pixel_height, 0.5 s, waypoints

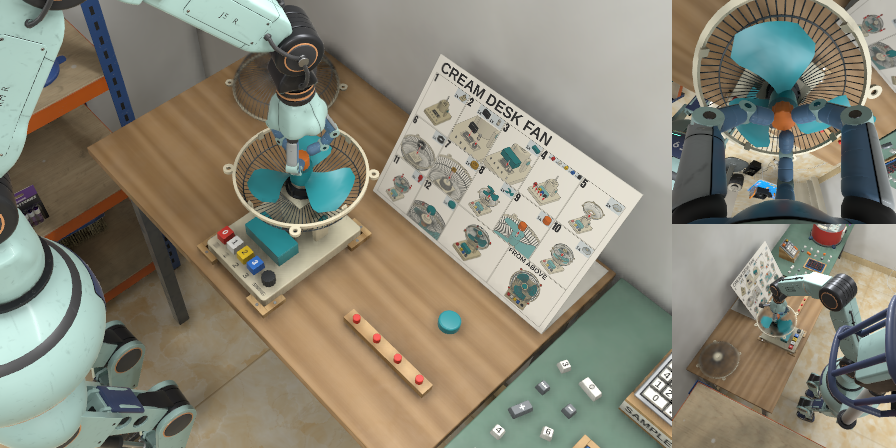R -58 960 820, 1 100 1, 75 0 -66, 24, tips 0 -21 132, 18 7 133, -15 12 133. Base. Camera 1168, 0 81 58, 100 0 0

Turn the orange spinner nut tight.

R300157208500510500485t500517489i474494480m519482481 B500500500
